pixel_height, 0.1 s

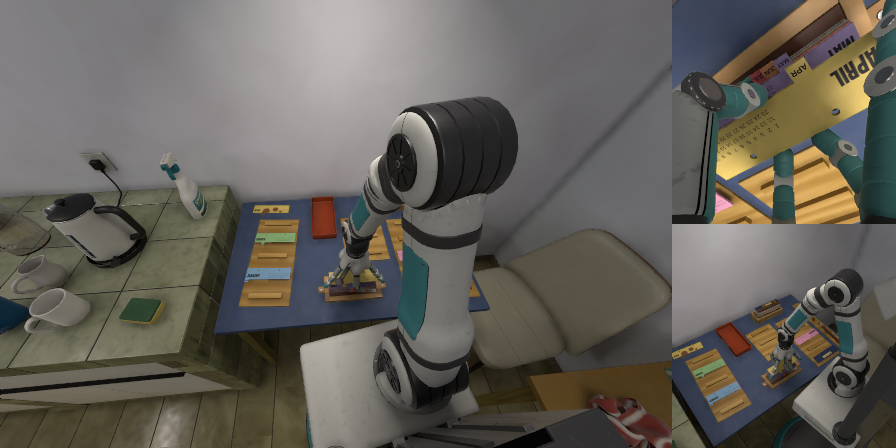R 61 757 396, 1 100 0, -9 0 100, 48, tips 0 -33 147, 98 -32 141, 19 25 147, -19 25 147, -98 -32 141. Base. Camera 844, 0 77 64, 100 0 0

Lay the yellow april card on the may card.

R352274084501500500485t500508497i504499497m499494498r501494498l496499496
